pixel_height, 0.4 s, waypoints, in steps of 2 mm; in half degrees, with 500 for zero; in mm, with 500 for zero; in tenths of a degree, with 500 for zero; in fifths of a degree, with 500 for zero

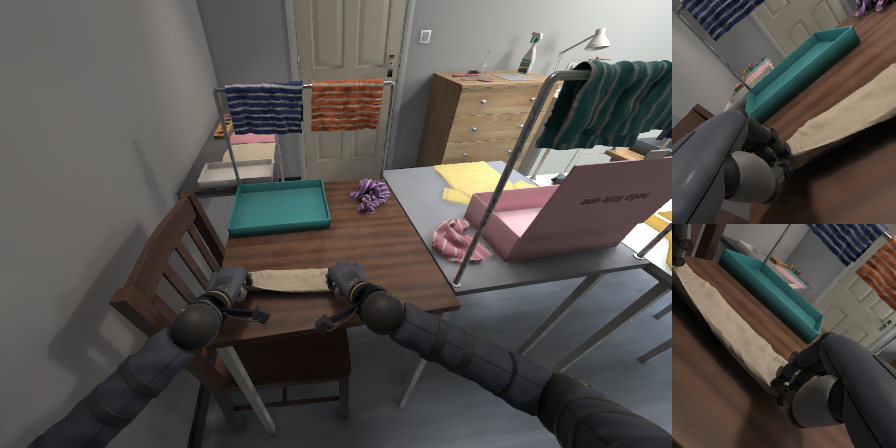R -2 548 405, -16 92 36, -37 -39 84, 0, tips 15 50 120, 22 58 126, 3 55 125, -12 50 122, -28 52 109. L -225 546 400, -1 92 39, 4 39 -92, 0, tips 15 -52 119, 21 -60 127, 3 -54 125, -13 -49 122, -28 -50 110. Base. Head -9 40. Camera 1359, 0 64 77, 100 0 0

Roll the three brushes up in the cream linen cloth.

R335293401504500501500t505526482i497476489m502491495r500501500l500501500 L245295403504499501500t505476485i498527488m502511494r500500500l500500500
